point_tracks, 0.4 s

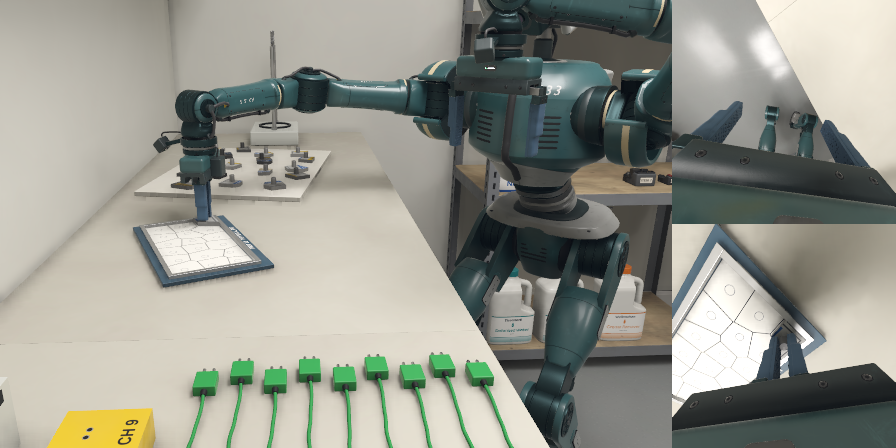R -262 -23 1207, 0 95 31, 10 -31 95, 11. L 228 -119 885, 0 95 31, -75 -21 62, 110. Base. Camera 391, 0 -95 -31
0: (198.9, 152.2, 1.169)
1: (200.9, 214.0, 1.192)
2: (205.7, 209.4, 1.221)
10: (498.2, 56.3, 0.847)
11: (452.1, 136.2, 0.925)
12: (533.7, 147.3, 0.844)
base: (0.000, 0.000, 0.000)

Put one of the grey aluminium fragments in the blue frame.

0: (198.5, 152.3, 1.169)
1: (199.9, 215.1, 1.186)
2: (206.6, 208.4, 1.227)
